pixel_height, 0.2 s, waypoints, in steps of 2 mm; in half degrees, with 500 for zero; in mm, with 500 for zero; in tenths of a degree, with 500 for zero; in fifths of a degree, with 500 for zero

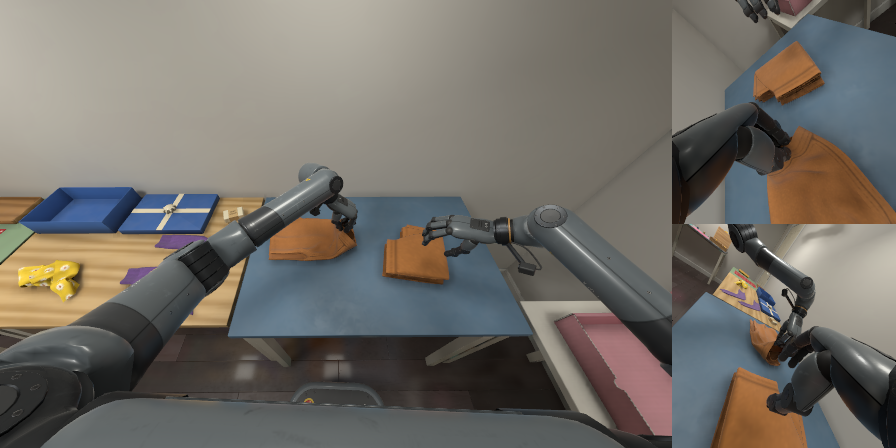R 279 507 347, -34 93 15, -84 -37 39, 54, tips 16 12 123, 27 82 125, 6 82 124, -16 83 121. L 18 592 478, -14 99 0, -99 -14 -5, 0, tips 17 -47 120, 24 -57 125, 6 -55 124, -13 -50 121. Base. Head 2 50. Camera 1460, 0 77 64, 100 0 0

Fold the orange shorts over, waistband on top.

R437245477500500500501t500500500i500500500m500500500r500500500 L341228433500500501500t504476487i498522490m500508496r500499500 B500500500
